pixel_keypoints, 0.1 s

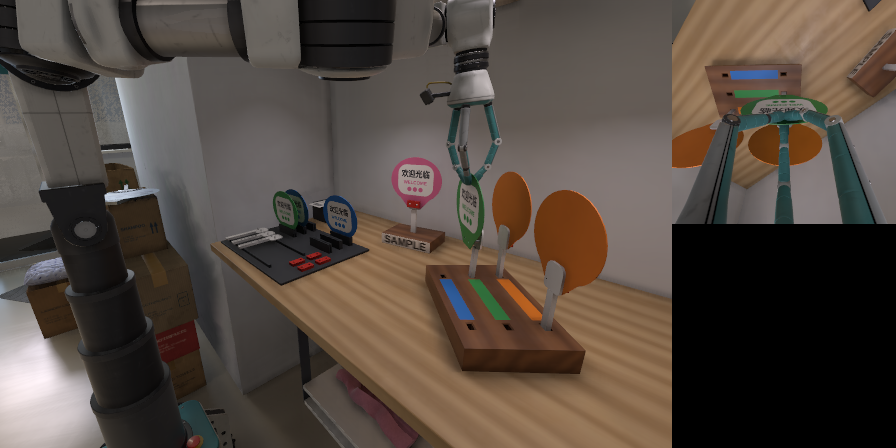R 275 -93 641, 12 94 31, 57 -32 76, 0, tips 0 -4 199, 4 3 199, -6 4 199. Base. Camera 1209, -4 -95 -31

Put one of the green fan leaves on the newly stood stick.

R636342500633435494637430506t500512495i484491493m517490492
